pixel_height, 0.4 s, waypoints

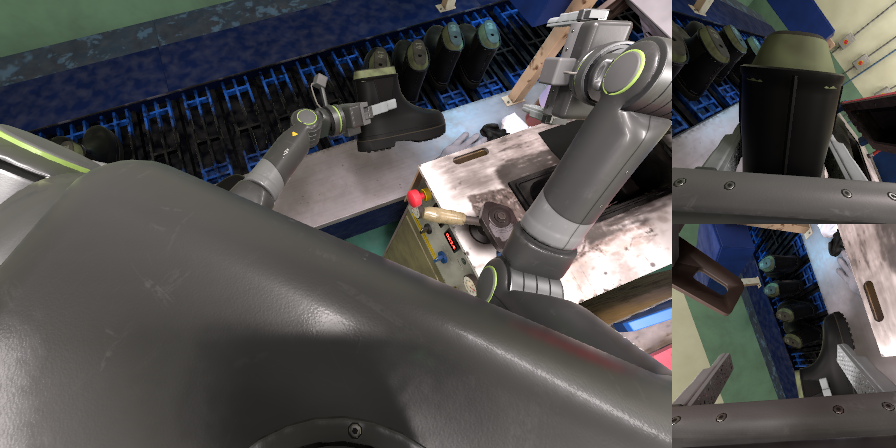R 325 378 409, 4 64 77, -3 77 -64, 110. L 108 622 553, 85 20 49, 48 -68 -55, 72. Camera 886, 0 93 36, 100 0 0

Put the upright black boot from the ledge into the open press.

R544068508 L403095281457482482490
